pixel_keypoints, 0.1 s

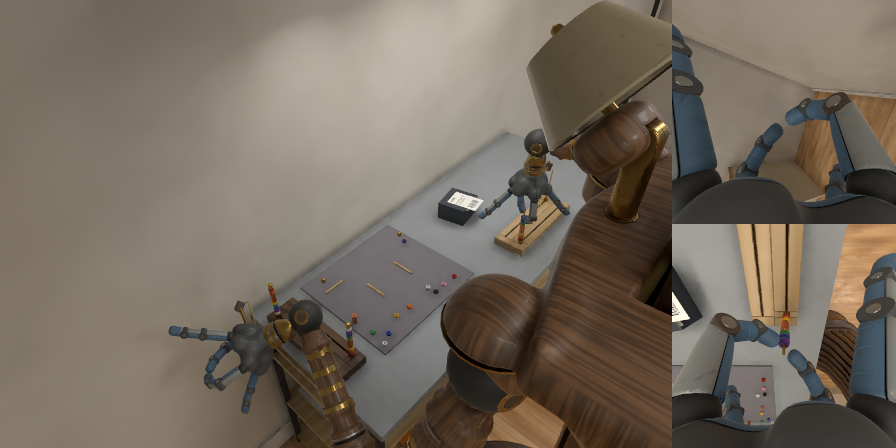R 634 -27 1567, 10 77 63, -4 64 -77, 23, tips 0 -22 162, 136 0 166, 0 21 163, -139 0 163. L -313 365 1122, -85 51 8, -13 -37 92, 12, tips 0 16 163, 144 0 159, 0 -16 163, -143 0 160. Base. Camera 2023, -10 -77 -63

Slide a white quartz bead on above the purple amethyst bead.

R691431484683469487687483482t500500500i504500496m500500500r494500494 L412687500t500500500i502500498m500500499r496500496 B500500500
